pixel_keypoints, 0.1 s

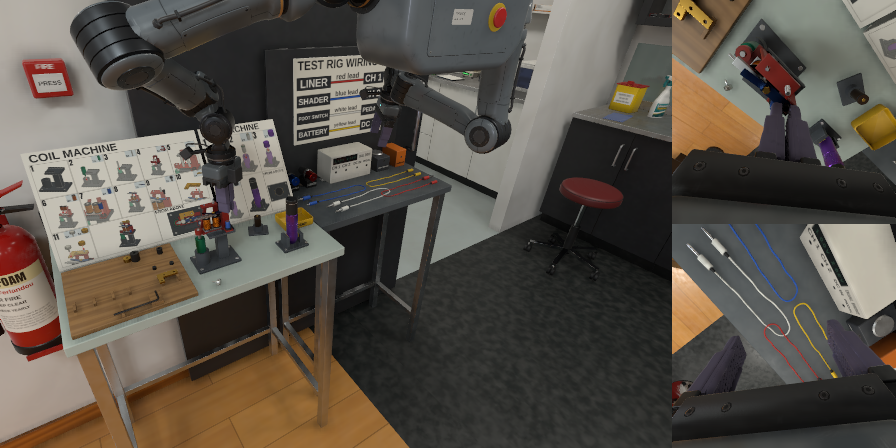R 146 -303 1343, -21 77 60, -17 -63 76, 94. L -278 -46 991, -5 86 52, 36 -47 81, 7. Base. Camera 1523, 5 -86 -51

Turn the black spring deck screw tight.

R551318500 L384407496392471492385474502 B500500500
